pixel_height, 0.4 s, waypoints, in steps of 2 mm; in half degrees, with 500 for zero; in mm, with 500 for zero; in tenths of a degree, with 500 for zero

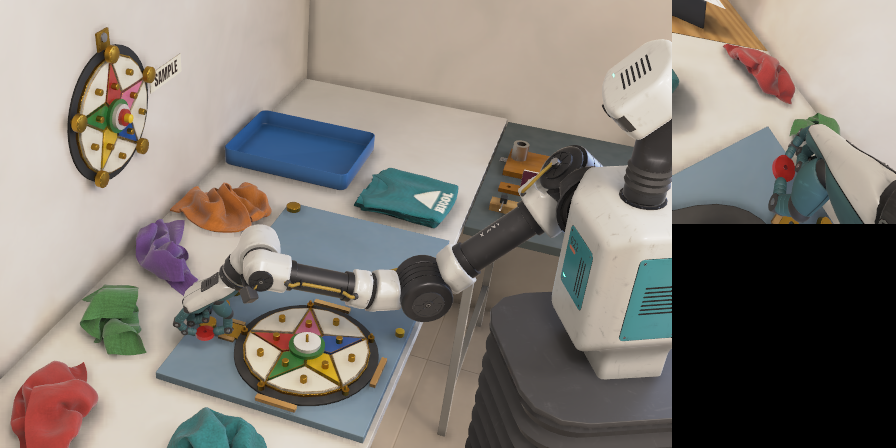R -196 1070 1197, 0 100 0, -100 0 -9, 17, tips 17 24 106, 17 69 108, 6 44 65, -10 41 58, -21 40 52. Base. Camera 1938, 3 55 83, 100 -5 0

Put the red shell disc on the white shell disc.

R252325445499502500485t501505498i501493498m500501498r500500500l500501498 B500500500
